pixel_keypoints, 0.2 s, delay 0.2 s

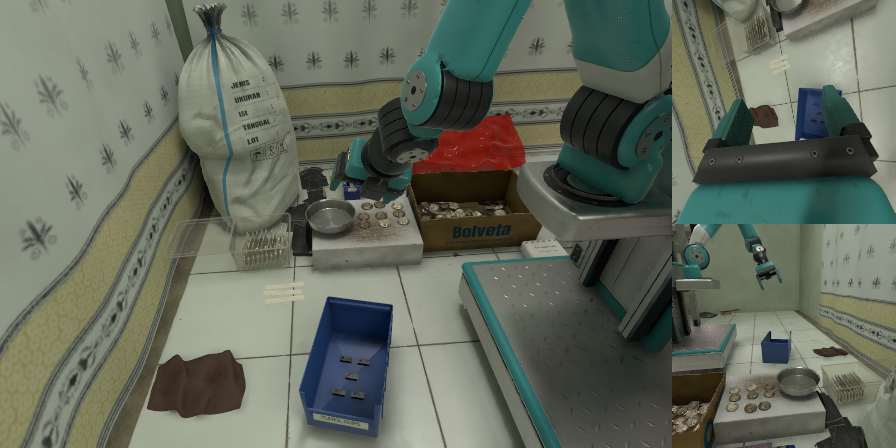R 45 -67 655, -24 27 93, 96 22 18, 85. Camera 774, -4 -80 -60

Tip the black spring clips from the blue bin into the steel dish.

R532414549494446558540495509
